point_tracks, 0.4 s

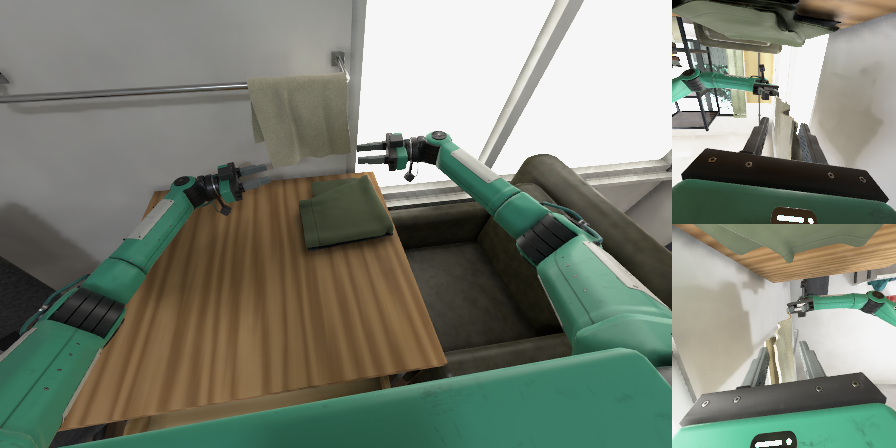R 73 -201 747, -99 6 9, -1 81 -59, 44. L -208 -144 750, 95 -28 15, -32 -77 56, 44. Base. Head -9 49. Camera 1445, 0 -66 -75
0: (403.0, 149.6, 0.737)
1: (359.8, 145.9, 0.766)
2: (361.0, 160.4, 0.728)
10: (220.6, 183.7, 0.732)
11: (261.1, 165.8, 0.768)
12: (264.7, 180.5, 0.732)
base: (0.000, 0.000, 0.000)
head: (-0.149, 0.851)

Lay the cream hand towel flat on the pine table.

0: (401.3, 149.0, 0.745)
1: (358.6, 145.3, 0.774)
2: (359.8, 157.9, 0.731)
10: (221.9, 182.8, 0.740)
11: (261.7, 164.5, 0.775)
12: (264.8, 177.5, 0.735)
head: (-0.147, 0.849)
